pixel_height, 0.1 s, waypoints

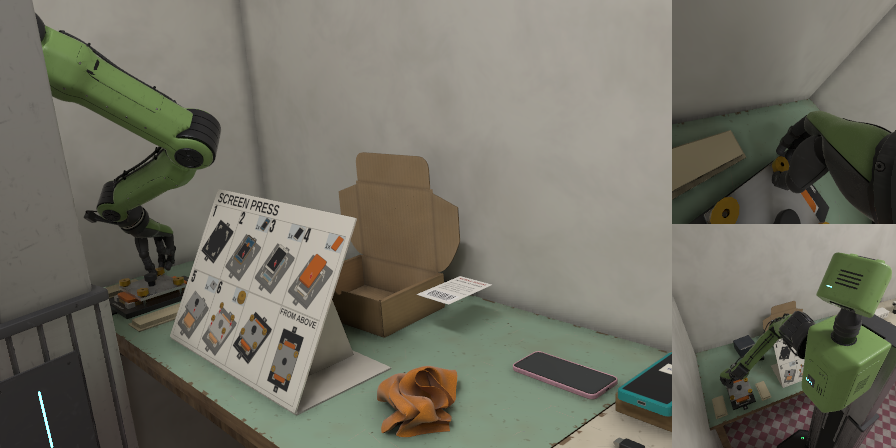R -464 475 1534, 2 100 4, 39 -5 92, 26, tips 15 28 125, 24 69 126, 6 69 126, -10 43 56. Base. Camera 528, -3 26 97, 99 10 0

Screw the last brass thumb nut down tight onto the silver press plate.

R157267053496440500499t500501499i500499500m500498500r500500500 B501500499
